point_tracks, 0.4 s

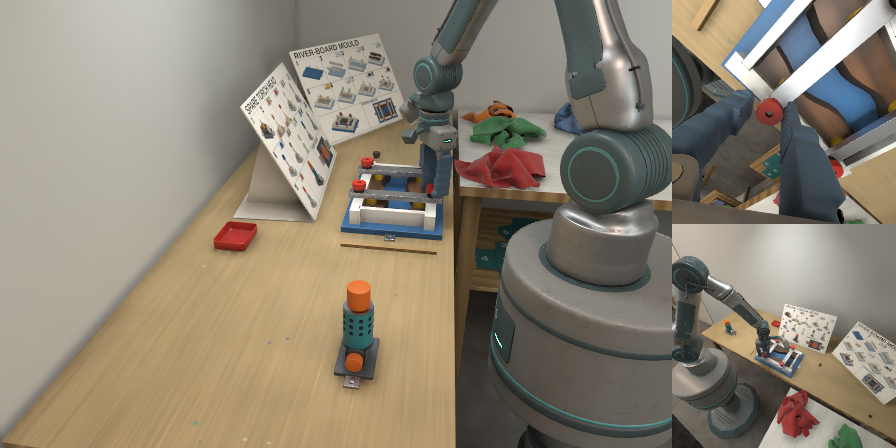R 209 -87 1242, 1 88 47, -35 -44 83, 38. Base. Camera 598, 0 -88 -48
0: (432.1, 133.2, 1.185)
1: (434.8, 189.4, 1.218)
2: (422.0, 179.6, 1.266)
base: (0.000, 0.000, 0.000)

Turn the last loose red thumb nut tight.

0: (428.1, 135.3, 1.175)
1: (437.5, 188.1, 1.225)
2: (411.3, 185.6, 1.238)
